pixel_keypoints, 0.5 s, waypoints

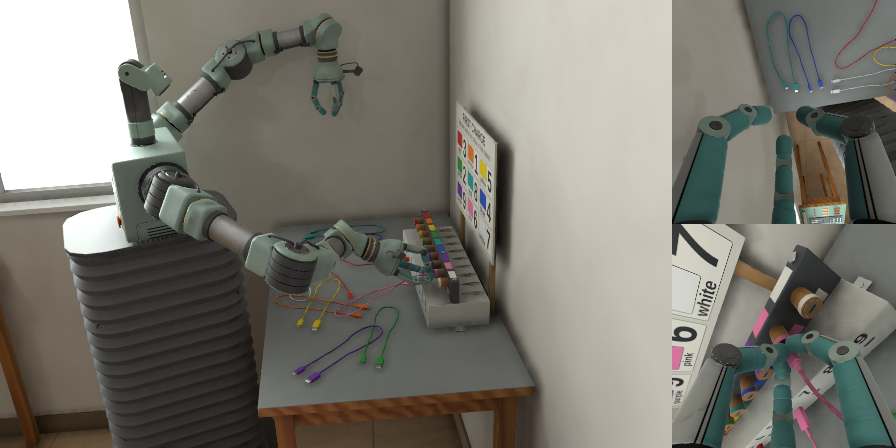R 234 119 1699, 92 34 18, -39 86 34, 1, tips 0 -2 138, 11 4 143, -11 4 143. L -15 -345 2073, 7 92 39, 37 34 -86, 30, tips 0 23 147, 20 -11 147, -20 -11 147. Camera 902, -7 -92 -39

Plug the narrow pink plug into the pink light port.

R547546500593562499589577501t500501500i473493482m526493483 L492270501499332499491327502t500500500i501500500m500500500
